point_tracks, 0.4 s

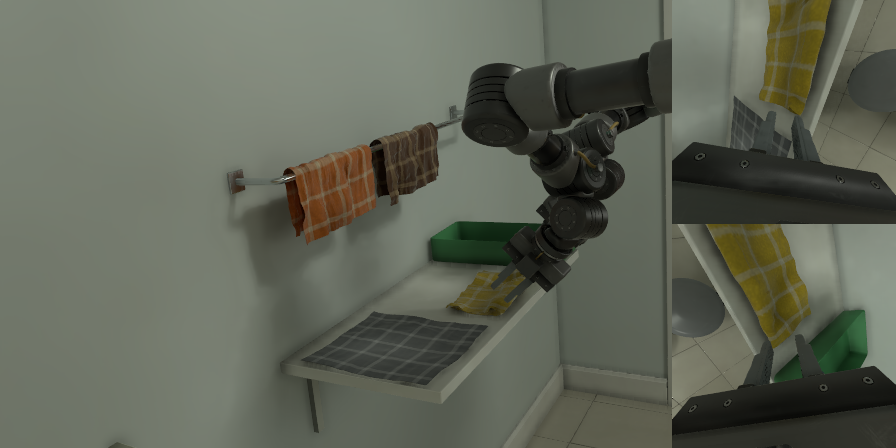R 431 59 1495, -45 70 55, -63 -69 37, 32. L 317 123 1319, -46 64 62, 67 71 -23, 23. Base. Camera 1339, -12 -97 -23
0: (573.0, 210.2, 1.429)
1: (546.2, 259.0, 1.485)
2: (528.4, 241.9, 1.505)
10: (544.4, 249.1, 1.245)
11: (511.8, 296.8, 1.314)
12: (495.0, 280.0, 1.324)
base: (0.000, 0.000, 0.000)

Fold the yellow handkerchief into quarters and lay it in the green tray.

0: (555.5, 193.1, 1.437)
1: (541.8, 249.5, 1.474)
2: (520.2, 233.7, 1.511)
10: (530.7, 240.3, 1.222)
11: (508.9, 291.8, 1.294)
12: (488.4, 275.1, 1.309)
